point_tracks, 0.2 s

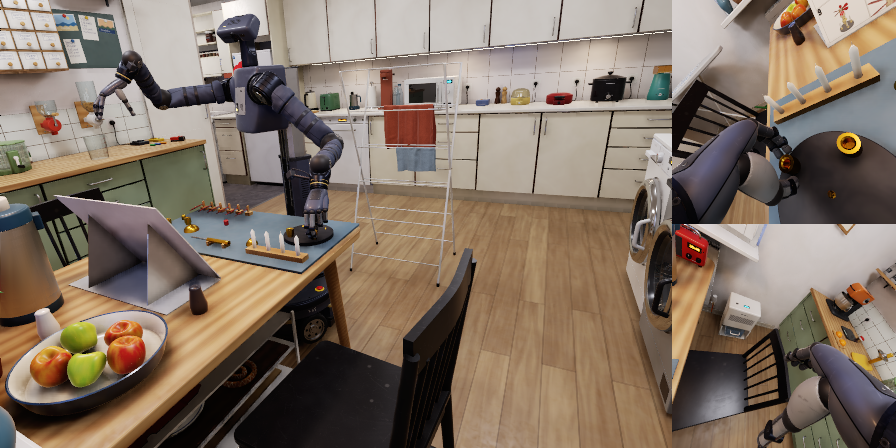R -865 -430 1541, 7 93 36, -84 25 -48, 96, tips 15 -12 123, 21 106 124, 4 106 125, -13 107 122, -28 104 102. L -72 24 1277, 7 93 36, 19 -37 91, 32, tips 15 -23 124, 23 -71 125, 6 -71 125, -10 -40 65, -22 -39 58. Base. Camera 1270, -7 -93 -35
0: (107.0, 81.5, 1.499)
1: (131.5, 112.2, 1.569)
2: (98.8, 115.5, 1.514)
3: (0.015, -0.012, 0.123)
4: (0.021, 0.106, 0.124)
5: (0.004, 0.106, 0.125)
6: (-0.013, 0.107, 0.122)
7: (-0.028, 0.104, 0.102)
10: (309.5, 195.2, 1.234)
11: (314.9, 227.3, 1.301)
12: (311.1, 233.5, 1.253)
13: (0.015, -0.023, 0.124)
14: (0.023, -0.071, 0.125)
15: (0.006, -0.071, 0.125)
16: (-0.010, -0.040, 0.065)
17: (-0.022, -0.039, 0.058)
base: (0.000, 0.000, 0.000)

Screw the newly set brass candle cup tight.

0: (106.8, 81.6, 1.498)
1: (131.4, 112.3, 1.568)
2: (98.7, 115.6, 1.513)
10: (309.3, 195.4, 1.234)
11: (311.1, 227.9, 1.300)
12: (314.7, 233.3, 1.253)
14: (0.023, -0.070, 0.125)
16: (-0.010, -0.040, 0.066)
17: (-0.022, -0.039, 0.059)
